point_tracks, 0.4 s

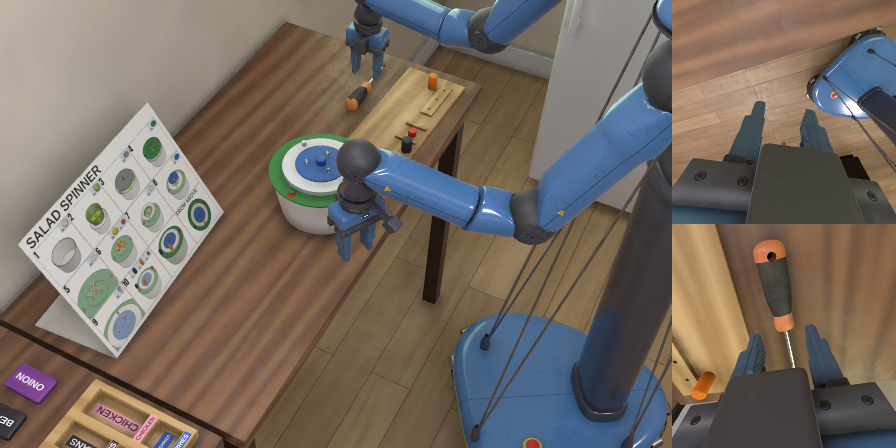R 76 -380 2227, 0 67 74, -89 -34 31, 46. L 36 43 1692, -1 67 74, 83 -41 38, 41. Base. Camera 1458, 0 -67 -74
0: (366.9, 28.4, 2.138)
1: (377.8, 72.7, 2.216)
2: (353.7, 65.0, 2.237)
10: (355.7, 201.8, 1.604)
11: (367.5, 239.2, 1.704)
12: (340.9, 253.0, 1.681)
base: (0.000, 0.000, 0.000)

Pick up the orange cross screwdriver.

0: (366.4, 39.0, 2.160)
1: (377.2, 82.5, 2.238)
2: (353.4, 74.9, 2.259)
10: (355.7, 201.6, 1.604)
11: (367.4, 239.0, 1.704)
12: (340.8, 252.7, 1.681)
